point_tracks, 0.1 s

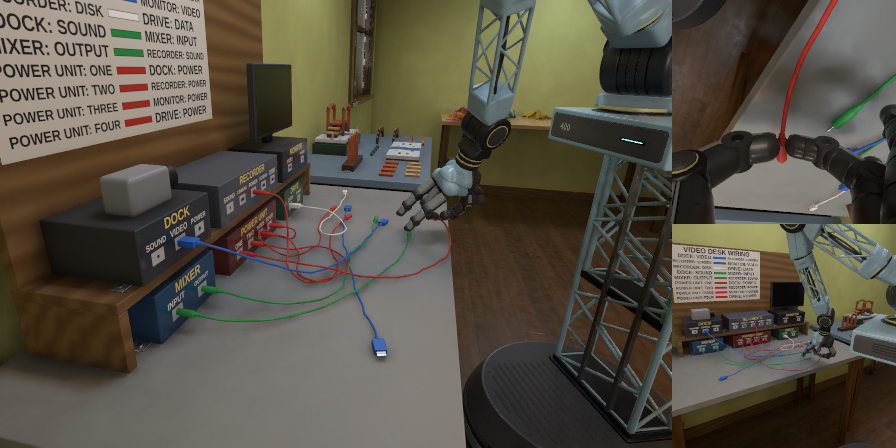R 275 -16 1124, -23 74 64, -94 0 -35, 4, tips 0 -16 158, 30 100 174, 0 11 162, -30 97 176. Camera 421, 2 -93 -35
0: (455.6, 181.3, 1.047)
1: (440.8, 216.9, 1.128)
2: (433.3, 216.9, 1.120)
3: (0.000, -0.016, 0.158)
4: (0.030, 0.100, 0.174)
5: (0.000, 0.011, 0.162)
6: (-0.030, 0.097, 0.176)

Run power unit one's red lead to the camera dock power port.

0: (454.3, 175.9, 1.037)
1: (439.3, 212.1, 1.118)
2: (433.0, 212.3, 1.110)
3: (0.000, -0.006, 0.153)
4: (0.030, 0.099, 0.175)
5: (0.000, -0.006, 0.151)
6: (-0.030, 0.096, 0.176)
